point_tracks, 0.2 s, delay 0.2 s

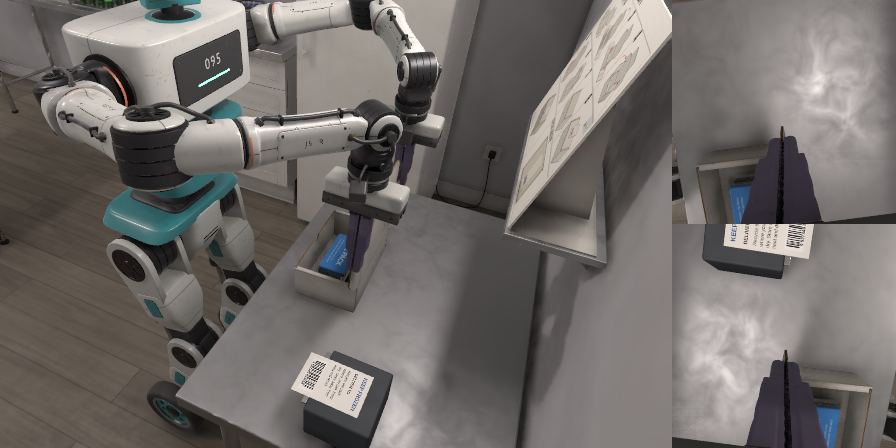R 33 68 798, -10 81 58, -91 -31 27, 2. L 143 -98 1006, -3 71 71, 93 28 -25, 2. Base. Camera 741, 5 -77 -64
0: (362.7, 204.9, 0.729)
1: (359.4, 263.4, 0.795)
2: (348.0, 259.4, 0.801)
10: (406.6, 133.4, 0.921)
11: (404.0, 180.3, 1.003)
12: (394.5, 177.8, 1.008)
base: (0.000, 0.000, 0.000)

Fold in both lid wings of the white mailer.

0: (346.9, 203.8, 0.745)
1: (345.6, 262.4, 0.809)
2: (338.7, 256.5, 0.821)
10: (392.0, 136.1, 0.932)
11: (391.7, 181.5, 1.016)
12: (383.0, 182.2, 1.014)
